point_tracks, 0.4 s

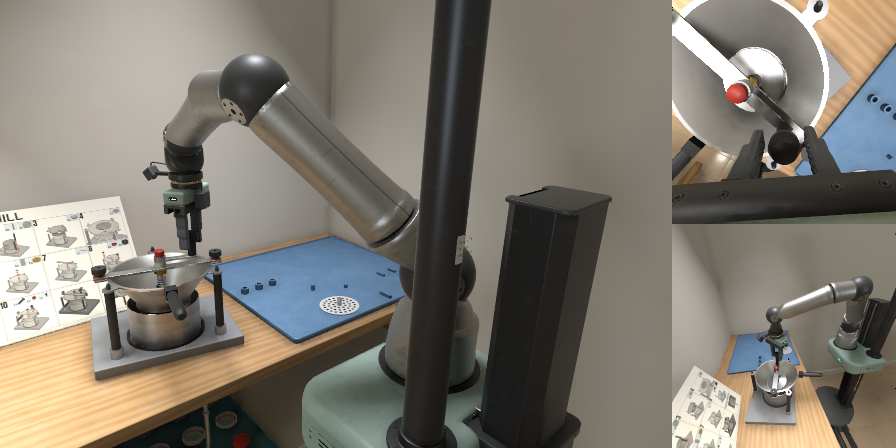R -319 36 999, -2 96 29, 21 -28 94, 43. Base. Camera 567, 2 -96 -29
0: (185.7, 185.8, 0.964)
1: (182.3, 244.0, 0.970)
2: (196.8, 234.9, 1.029)
base: (0.000, 0.000, 0.000)

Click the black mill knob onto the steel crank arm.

0: (185.4, 178.2, 0.960)
1: (181.9, 236.7, 0.965)
2: (196.5, 228.1, 1.024)
